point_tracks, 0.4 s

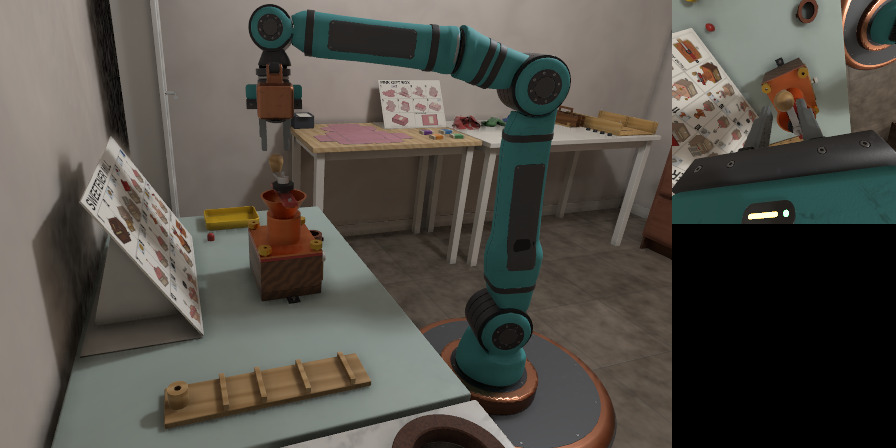R -127 -167 969, -1 96 28, 99 -4 15, 34. Base. Camera 506, 4 -92 -39
0: (272.6, 84.0, 0.935)
1: (261.3, 143.8, 0.965)
2: (287.4, 143.5, 0.973)
base: (0.000, 0.000, 0.000)

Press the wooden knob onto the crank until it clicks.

0: (273.0, 86.9, 0.937)
1: (268.2, 146.4, 0.968)
2: (281.5, 146.2, 0.972)
